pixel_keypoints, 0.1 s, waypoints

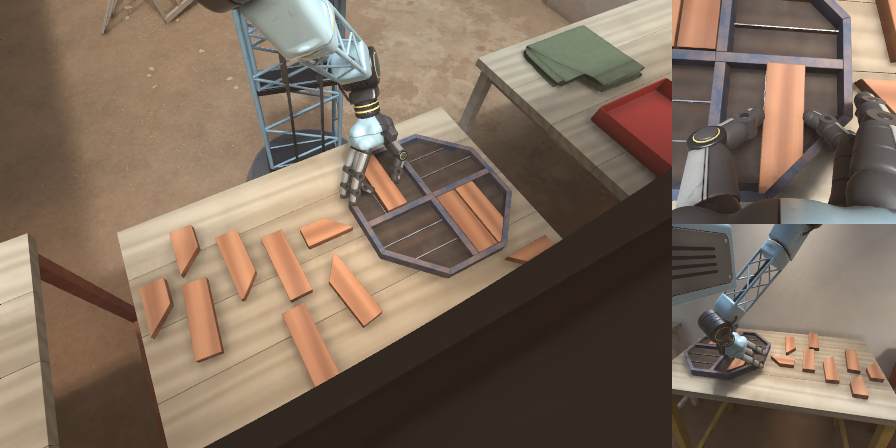R 120 -112 909, 25 85 47, -89 39 -24, 49, tips 0 -37 176, 30 99 175, 0 35 178, -30 99 175. Base. Camera 1586, 1 -48 -88

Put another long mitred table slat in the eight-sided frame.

R536370503554430501535441504t500528491i500500500m500460484r500500500 B500500499
